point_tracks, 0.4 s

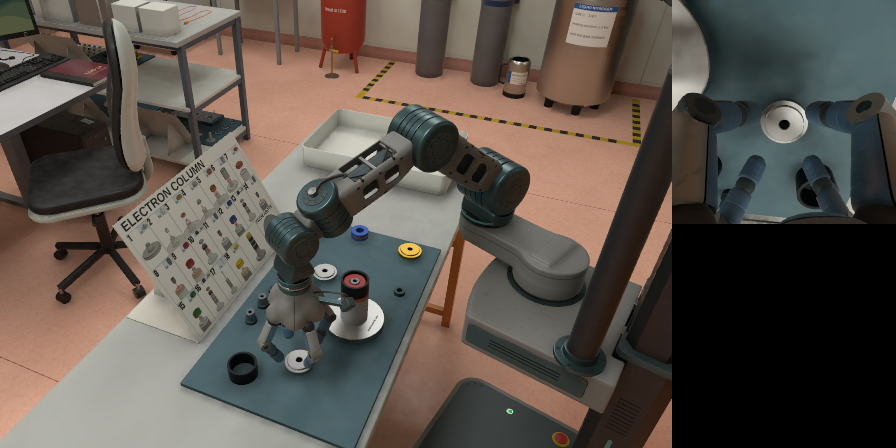R -72 235 1066, 0 80 60, -86 30 -41, 64, tips 0 -41 157, 41 0 157, 0 41 157, -41 0 157. Camera 890, 0 -80 -59
0: (294.7, 299.9, 0.994)
1: (316.3, 336.2, 1.083)
2: (277.9, 353.4, 1.048)
3: (0.000, -0.041, 0.157)
4: (0.041, 0.000, 0.157)
5: (0.000, 0.041, 0.157)
6: (-0.041, 0.000, 0.157)

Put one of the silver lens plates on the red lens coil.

0: (295.6, 305.7, 1.002)
1: (316.8, 341.4, 1.091)
2: (278.8, 358.5, 1.056)
4: (0.040, 0.000, 0.157)
